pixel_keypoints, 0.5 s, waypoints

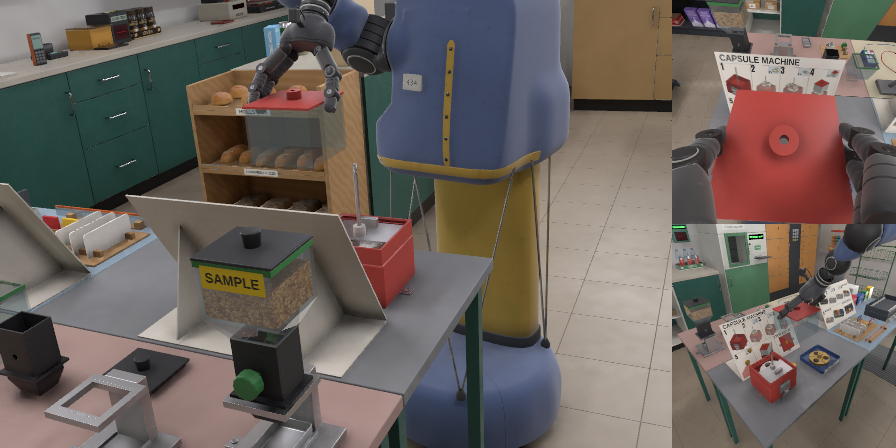R -83 -236 1402, -21 95 -22, -89 -9 45, 137, tips 0 -81 178, 15 79 179, -15 78 179. Base. Camera 654, -9 -93 -36

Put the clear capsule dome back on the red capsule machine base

R517220451539308451470307448t500532504i500472503m500476503
